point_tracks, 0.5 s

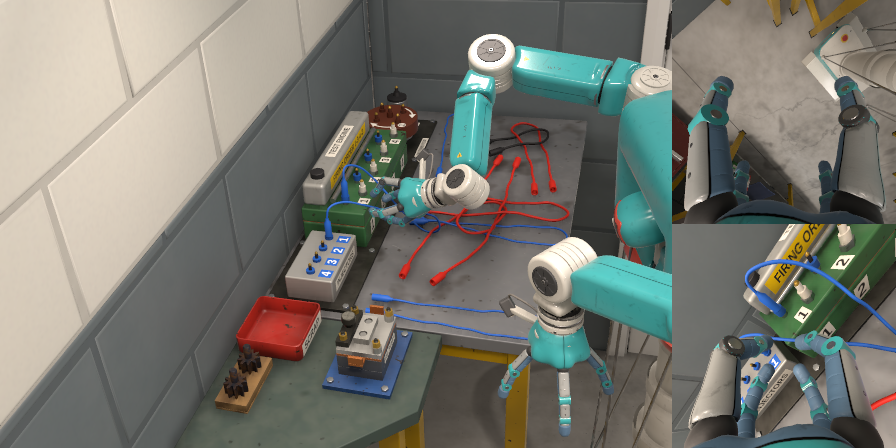R 92 -40 1776, -72 14 68, 43 86 28, 36, tips 0 -25 123, 25 0 123, 0 25 123, -25 0 123. L 312 235 1224, 9 83 56, 4 -56 83, 126, tips 0 73 123, 73 0 123, 0 -73 123, -73 0 123. Base. Camera 1881, -9 -83 -55
0: (425.9, 194.1, 1.694)
1: (373.9, 191.8, 1.768)
2: (385.3, 215.4, 1.783)
3: (0.000, -0.025, 0.123)
4: (0.025, 0.000, 0.123)
5: (0.000, 0.025, 0.123)
6: (-0.025, 0.000, 0.123)
10: (558.9, 324.3, 1.157)
11: (546.4, 353.3, 1.284)
12: (563.6, 427.4, 1.163)
13: (0.000, 0.073, 0.123)
14: (0.073, 0.000, 0.123)
15: (0.000, -0.073, 0.123)
16: (-0.073, 0.000, 0.123)
base: (0.000, 0.000, 0.000)

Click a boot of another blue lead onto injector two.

0: (430.1, 170.5, 1.719)
1: (391.4, 184.5, 1.817)
2: (397.3, 208.6, 1.797)
10: (558.8, 324.4, 1.157)
11: (546.3, 353.4, 1.284)
12: (563.5, 427.5, 1.163)
